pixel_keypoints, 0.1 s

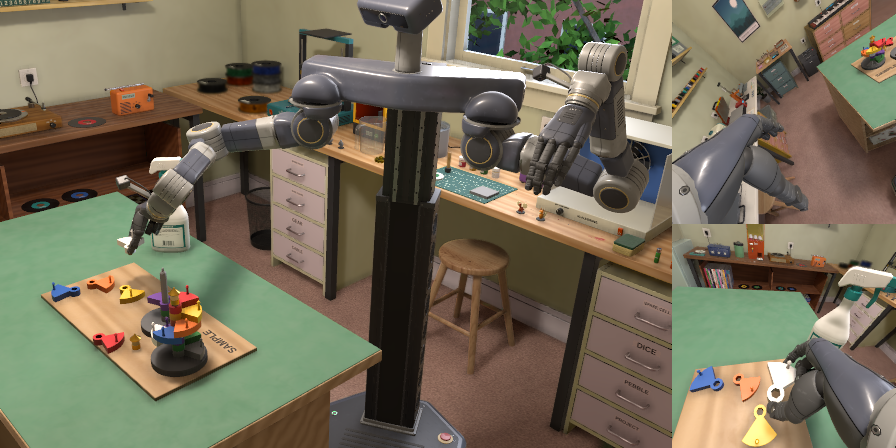R -496 44 1667, -47 84 27, -24 -41 88, 39, tips 15 10 124, 15 84 125, 6 43 64, -10 41 58, -21 40 52. L 390 -86 1278, -8 91 42, 63 -27 73, 96, tips 15 12 123, 21 -106 124, 4 -106 125, -13 -107 122, -28 -104 102. Base. Camera 885, 3 -91 -42

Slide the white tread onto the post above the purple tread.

R317447484299519484296508476t500512499i500488499m500501498r499501499l500500500 L721336500720420500694441500 B500500500
